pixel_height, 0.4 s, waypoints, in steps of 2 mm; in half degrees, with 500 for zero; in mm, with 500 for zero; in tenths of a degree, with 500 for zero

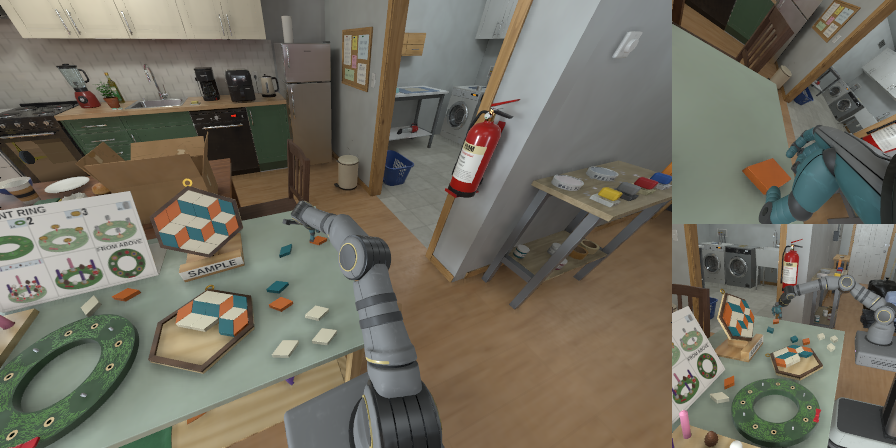R -80 608 676, -1 100 -1, 34 1 94, 27, tips 13 12 91, 13 67 92, 6 37 62. Base. Camera 1450, 0 63 78, 100 0 0

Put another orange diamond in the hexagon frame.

R317237411501504500501t500500500i500500500m500500500 B500500500
